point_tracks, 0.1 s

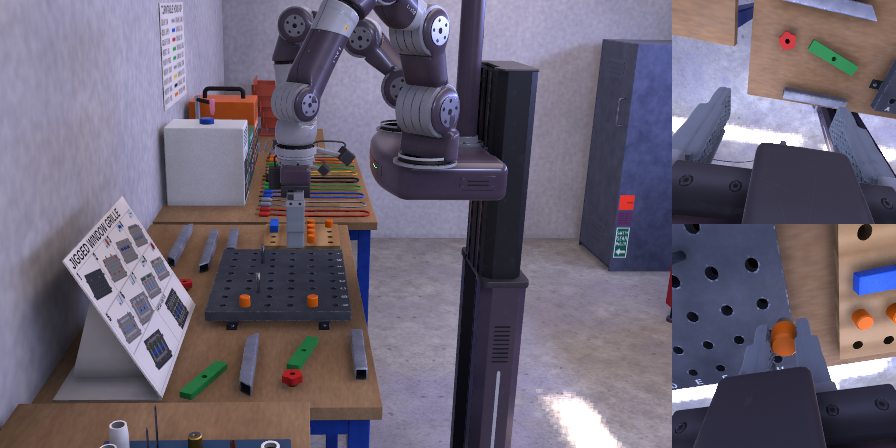R -117 -21 1990, -1 95 30, -4 -30 95, 23. L -70 13 1296, -1 96 29, -4 -29 96, 94. Base. Camera 692, 2 -96 -29
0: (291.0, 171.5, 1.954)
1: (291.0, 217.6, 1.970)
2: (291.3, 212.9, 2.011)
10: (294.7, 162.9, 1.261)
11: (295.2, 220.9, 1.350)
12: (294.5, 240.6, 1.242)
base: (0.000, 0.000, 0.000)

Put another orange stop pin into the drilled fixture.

0: (281.0, 175.3, 1.910)
1: (281.0, 221.1, 1.935)
2: (281.3, 218.9, 1.954)
10: (294.9, 163.0, 1.261)
11: (295.3, 221.0, 1.350)
12: (294.5, 240.8, 1.241)
